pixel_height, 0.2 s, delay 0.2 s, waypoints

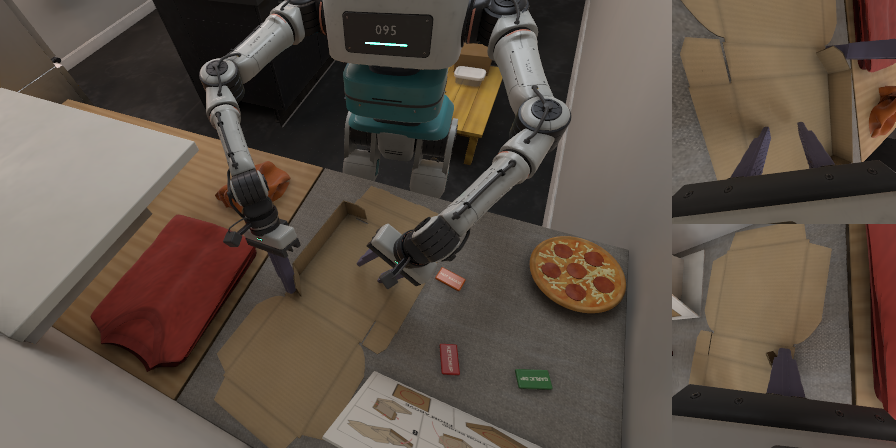R -189 744 366, 15 91 -39, -78 35 52, 0. L 2 740 397, -41 87 27, -72 -49 48, 51. Base. Camera 770, -9 81 58, 99 11 0

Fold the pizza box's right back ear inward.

R312275023516501523500 L372270019500500501502 B500500500
